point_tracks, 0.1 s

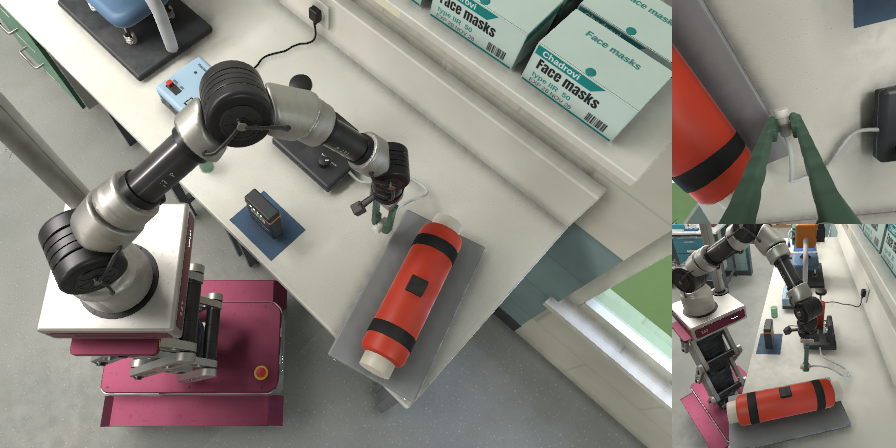R 111 -2 1241, 2 42 91, -71 -63 31, 16. Camera 1224, 1 -40 -92
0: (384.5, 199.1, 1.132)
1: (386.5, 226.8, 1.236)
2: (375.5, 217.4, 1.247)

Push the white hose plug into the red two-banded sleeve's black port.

0: (386.4, 204.0, 1.121)
1: (385.7, 229.1, 1.227)
2: (380.5, 222.9, 1.234)
